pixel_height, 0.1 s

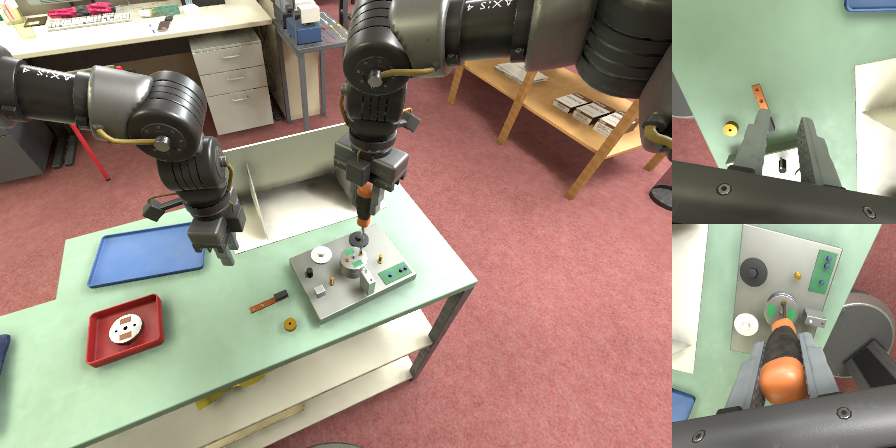R 54 420 416, 0 100 0, 80 0 -60, 29. L -199 497 361, 0 100 0, 3 0 100, 26. Base. Camera 650, 0 76 66, 100 0 0

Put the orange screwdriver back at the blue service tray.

R365199235500519500471 L229251153 B500500500
